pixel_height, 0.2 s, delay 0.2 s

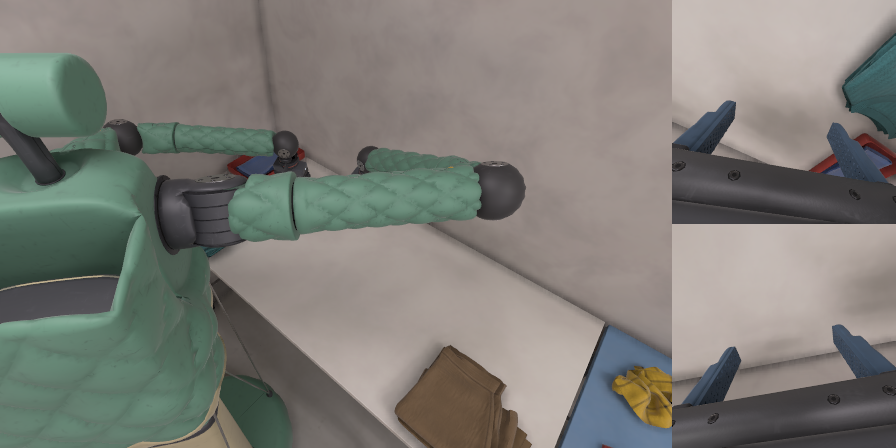R 105 913 991, -2 97 23, -84 -14 53, 102. L -154 893 1030, 6 99 16, -95 0 33, 102. Base. Camera 1124, 0 73 68, 100 0 0

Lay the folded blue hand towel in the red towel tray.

R377211211497497500506 L299194233495495496506 B500500500
